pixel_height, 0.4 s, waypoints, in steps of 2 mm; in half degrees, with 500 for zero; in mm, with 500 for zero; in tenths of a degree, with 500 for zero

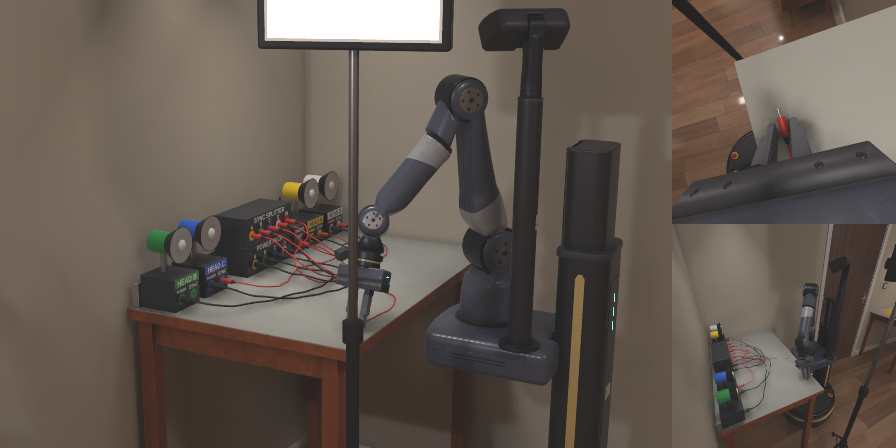R 43 745 2062, -18 93 -33, -88 0 47, 19. Base. Camera 1563, 0 25 97, 100 0 0

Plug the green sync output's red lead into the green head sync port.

R355323406500501500481 B500500500
